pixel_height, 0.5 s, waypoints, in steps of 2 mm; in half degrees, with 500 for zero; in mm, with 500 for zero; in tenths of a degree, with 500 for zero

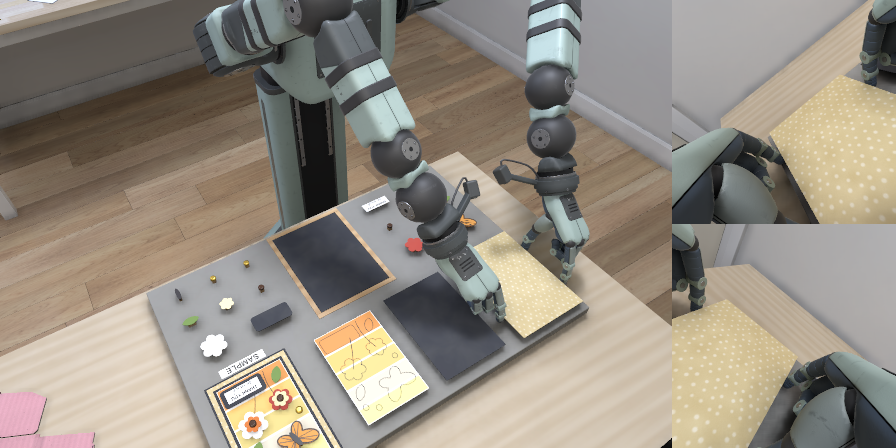R 190 683 476, 21 97 13, 51 0 -86, 48, tips 12 -3 105, 12 80 106, 5 37 62, -9 34 55. L 304 685 544, -22 97 -13, -51 -1 86, 49, tips 12 3 104, 12 -81 105, 5 -36 62, -9 -34 56. Base. Camera 1516, -4 73 68, 100 5 0

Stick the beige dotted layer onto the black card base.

R481294419500500500497t501502500i500499500m500500499r500500499 L544259419500500500499t501499501i500500500m500500501r500500499 B500500500
